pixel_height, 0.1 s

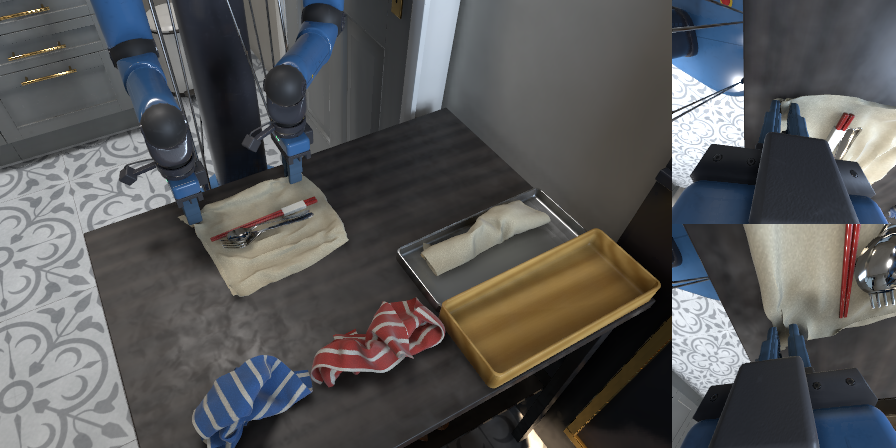R -294 776 698, 0 100 0, 46 0 -89, 15. L -98 777 813, 0 100 0, 46 0 -89, 13. Base. Camera 790, 0 76 65, 100 1 0

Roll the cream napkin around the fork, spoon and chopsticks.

R192214011500500500497 L292174008501500500498 B500500500
